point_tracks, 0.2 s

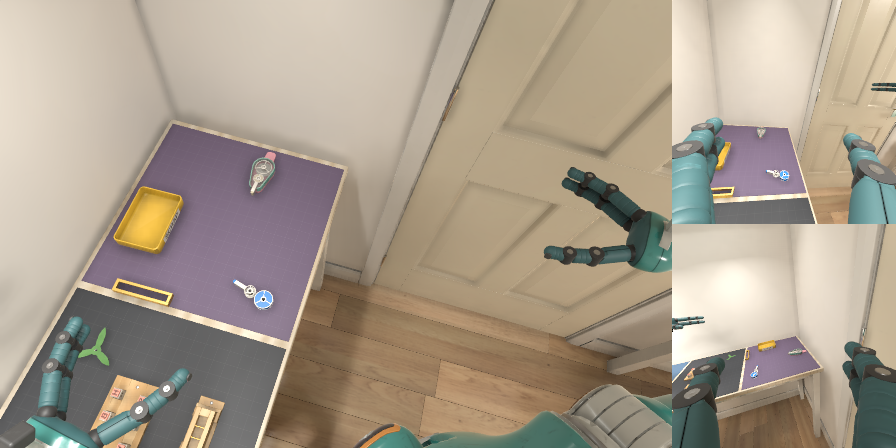R 329 -14 644, -89 -35 29, 45 -72 52, 126, tips 0 -75 146, 12 74 147, -12 74 147. L -253 158 540, 39 -73 56, 92 34 -19, 126, tips 0 75 145, 12 -74 147, -12 -74 147. Base. Camera 917, 7 -47 -88
0: (657.5, 244.0, 0.609)
1: (555.3, 252.0, 0.605)
2: (574.3, 179.2, 0.682)
3: (0.000, -0.075, 0.146)
4: (0.012, 0.074, 0.147)
5: (-0.012, 0.074, 0.147)
10: (50.4, 457.3, 0.473)
11: (176.4, 379.6, 0.526)
12: (75.3, 331.5, 0.555)
13: (0.000, 0.075, 0.145)
14: (0.012, -0.074, 0.147)
15: (-0.012, -0.074, 0.147)
base: (0.000, 0.000, 0.000)

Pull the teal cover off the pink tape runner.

0: (654.6, 241.2, 0.611)
1: (552.7, 249.3, 0.607)
2: (571.8, 177.2, 0.684)
10: (49.8, 452.6, 0.476)
11: (175.3, 375.8, 0.529)
12: (74.9, 328.2, 0.558)
base: (0.042, -0.007, -0.029)
